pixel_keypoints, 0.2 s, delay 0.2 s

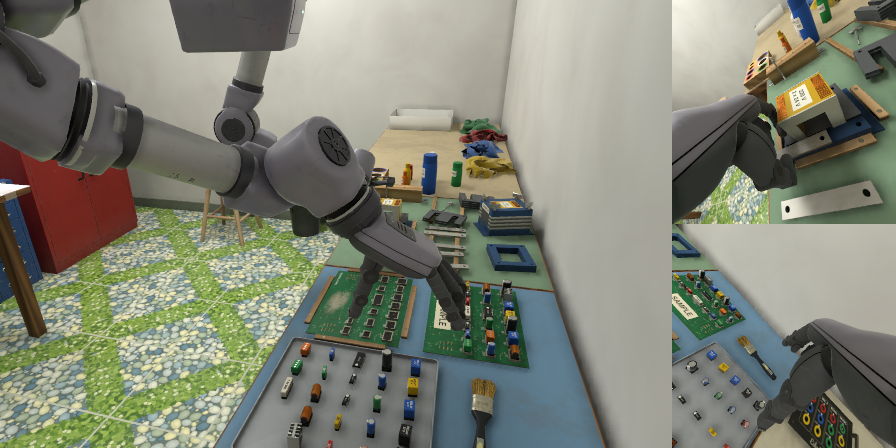R 83 105 548, 2 92 39, 100 -1 -1, 96, tips 15 -12 123, 26 105 124, 5 106 125, -16 106 122, -40 102 103. L 93 -18 1294, 5 90 44, -9 44 -89, 14, tips 15 -26 109, 23 -67 109, 5 -43 74, -11 -40 66, -27 -38 59. Base. Camera 1316, -2 -92 -40

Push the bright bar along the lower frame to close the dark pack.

R570492500t500500500 L523432504526492505526487499t500497500i499505500m500500500r500499500l500500500 B500500500
